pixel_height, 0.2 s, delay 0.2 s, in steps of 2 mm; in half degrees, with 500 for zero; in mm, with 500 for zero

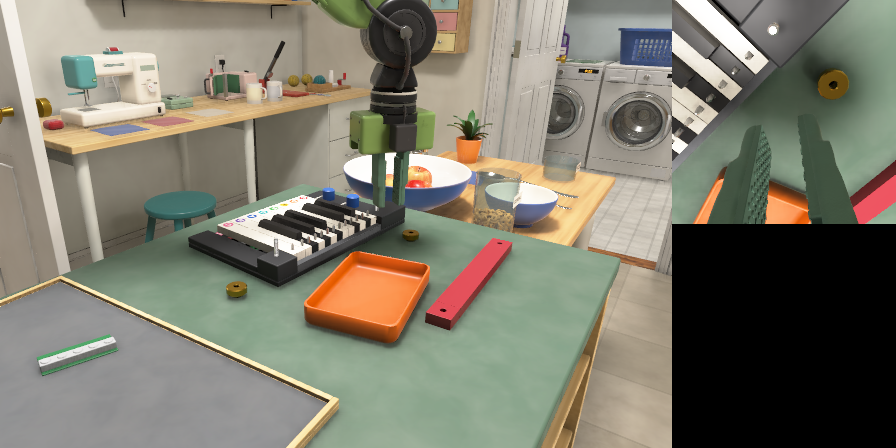R 80 256 710, 0 100 0, 94 0 34, 21. Camera 1158, 0 37 93, 100 -1 0

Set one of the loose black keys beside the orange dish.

R340196448500443501496
